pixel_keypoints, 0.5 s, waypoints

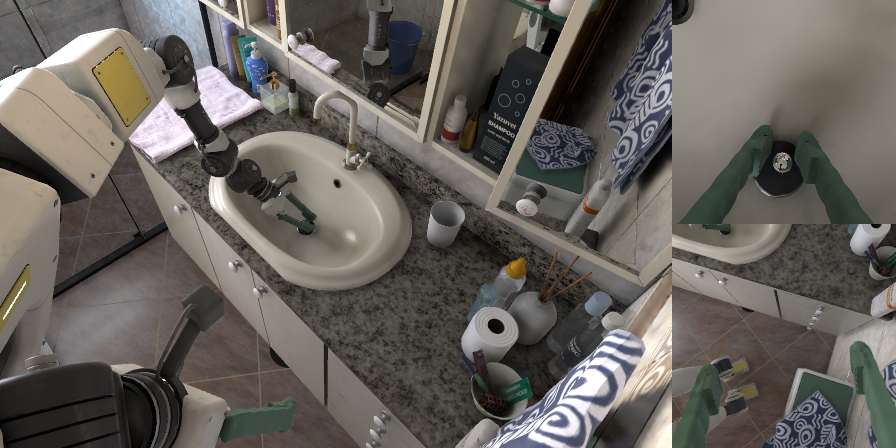R -119 184 487, 17 25 95, 94 26 -23, 124. L -79 -6 1338, 68 50 54, -8 78 -62, 23. Camera 1770, 2 -62 -79

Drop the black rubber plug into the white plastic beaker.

R333774500 L443464500472501504474491496
